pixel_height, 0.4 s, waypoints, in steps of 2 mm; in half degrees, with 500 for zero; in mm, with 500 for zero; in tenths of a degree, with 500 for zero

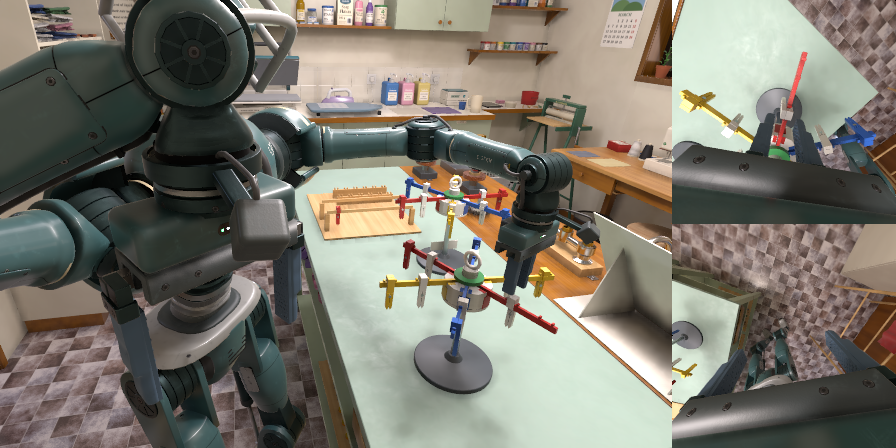R -80 221 247, 0 100 0, -70 0 -72, 110. L 333 408 615, 0 100 0, -81 0 -59, 27. Base. Camera 1511, 1 44 90, 100 -3 0

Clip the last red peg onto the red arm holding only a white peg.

R224338645 L492236577500488501505 B500500500
